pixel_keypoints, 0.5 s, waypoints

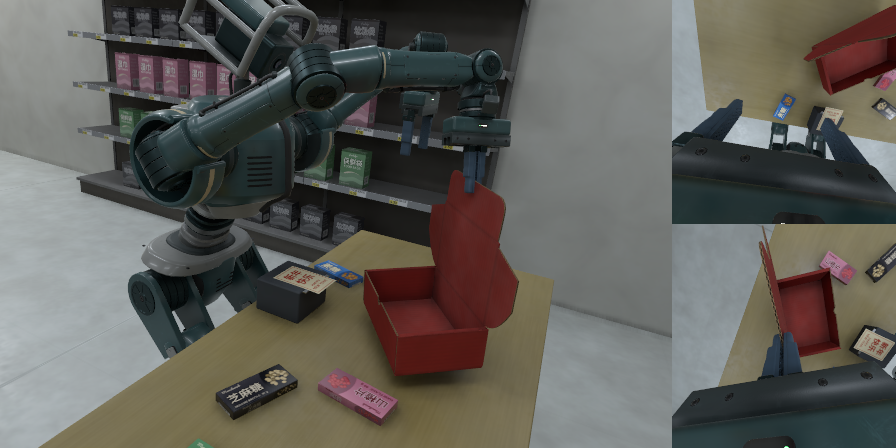R 249 -68 838, -4 100 8, -98 -2 -18, 2. L 179 -176 1043, -9 94 34, -48 26 -84, 110. Base. Camera 534, 9 -94 -34

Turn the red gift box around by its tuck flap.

R631337494628438488618437497 L585301500
